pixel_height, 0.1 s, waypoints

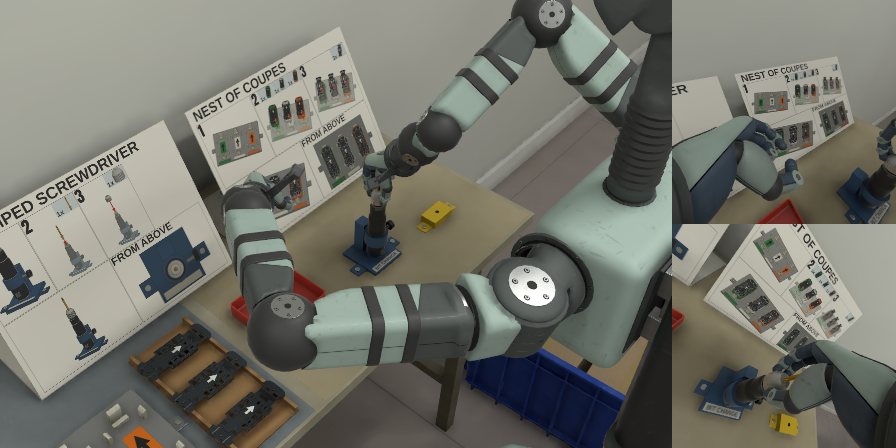R 82 955 1101, 0 100 0, -46 0 89, 20, tips 12 21 104, 20 54 105, 4 55 105, -8 36 47. L -81 905 1036, 57 71 42, 61 -1 -80, 8, tips 14 -25 90, 15 -54 91, 5 -37 62, -8 -34 55. Base. Camera 1114, 0 68 73, 100 -1 0

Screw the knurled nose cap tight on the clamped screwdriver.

R377194159500513501499t501500500i500501500m500501501r500499501 L284196209500500501501t500500500i500500500m500500499r500500500 B500500500
